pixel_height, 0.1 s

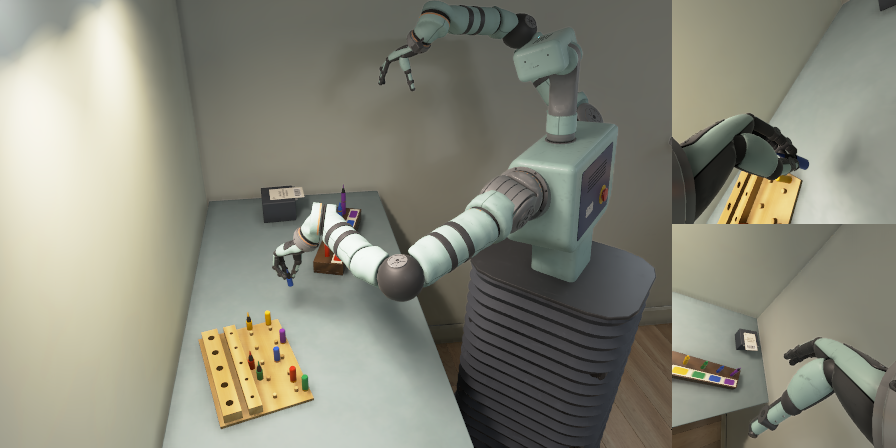R 158 438 1477, 0 100 0, -78 0 63, 81, tips 13 -10 103, 18 89 104, 3 90 105. L -132 819 1135, 0 100 -1, 98 0 -22, 4, tips 13 -32 105, 20 -46 105, 5 -49 106. Base. Camera 934, -1 51 86, 100 2 0

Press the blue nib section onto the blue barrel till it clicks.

R396083496 L296258126501505500496t500493498i500503499m500504498 B500500500
